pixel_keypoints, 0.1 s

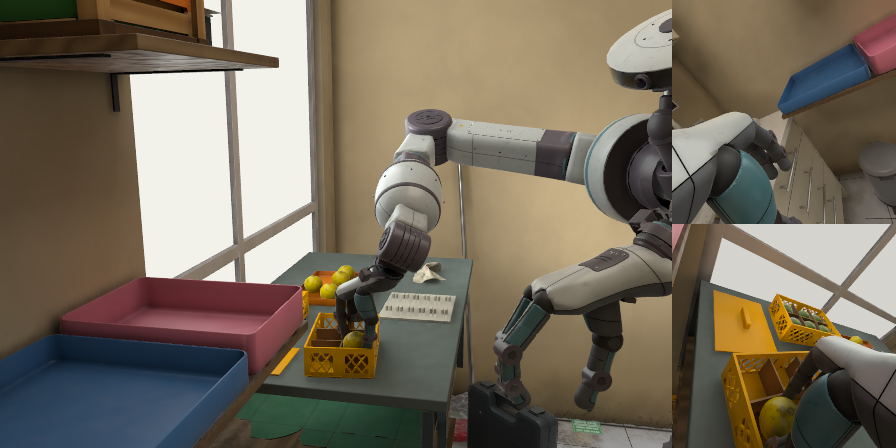R 43 242 1337, 0 97 22, -62 -18 77, 32, tips 22 22 153, 22 93 155, 9 56 79. L 226 172 659, -18 97 15, 97 15 21, 59, tips 21 -18 154, 34 -97 155, 9 -98 155. Base. Camera 574, -2 -98 -19

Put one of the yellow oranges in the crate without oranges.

R519588500528675498510661502t500499500i500501500m500500500 L741580500748748501677737499t500500500i500499500
